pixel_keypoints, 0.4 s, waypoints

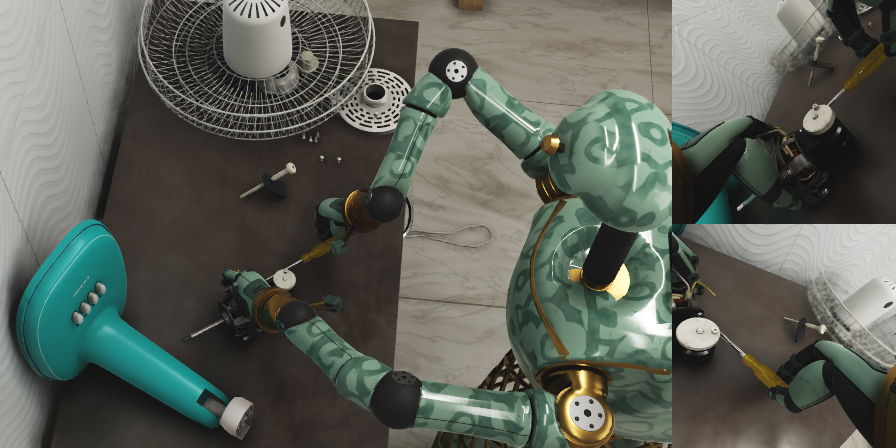R -8 29 1793, -6 66 75, -58 -64 51, 9, tips 13 29 104, 17 50 106, 5 50 105. L -133 124 1737, -17 40 90, 60 77 -23, 70, tips 0 0 103, 17 -85 105, 2 -81 105. Camera 1615, 3 -50 -86

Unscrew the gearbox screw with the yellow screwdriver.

R500449500499532501492519499t509536479i499470483m499487494 L428575504431647504403589502t515453491i500531502m501518498
